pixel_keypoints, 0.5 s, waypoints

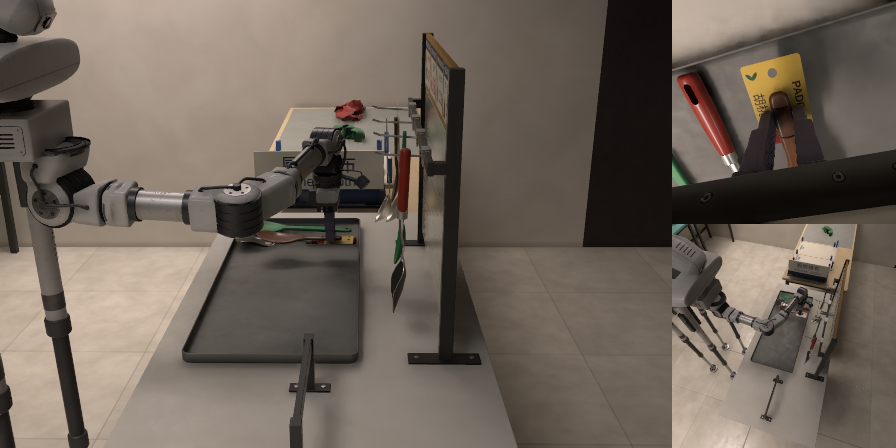R -13 24 1780, 4 95 32, -7 32 -94, 18. Base. Camera 686, -1 -94 -34

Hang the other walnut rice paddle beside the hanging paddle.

R466372483495433473495438483 B500500500
